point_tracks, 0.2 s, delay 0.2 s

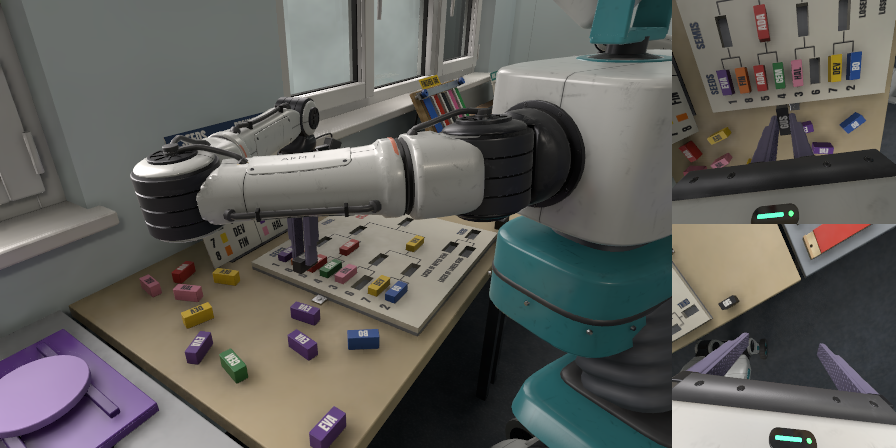R 596 -166 1019, 4 90 43, 95 -16 26, 128. L -59 59 804, 3 90 43, 82 23 -52, 20. Base. Camera 488, -4 -90 -43
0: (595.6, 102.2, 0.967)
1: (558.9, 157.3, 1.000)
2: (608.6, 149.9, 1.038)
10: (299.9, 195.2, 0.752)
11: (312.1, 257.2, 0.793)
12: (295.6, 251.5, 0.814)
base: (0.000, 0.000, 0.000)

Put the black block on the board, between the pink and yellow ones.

0: (595.7, 102.3, 0.968)
1: (559.0, 157.4, 1.000)
2: (608.7, 150.0, 1.038)
10: (354.2, 195.6, 0.769)
11: (359.9, 254.8, 0.815)
12: (351.2, 252.1, 0.826)
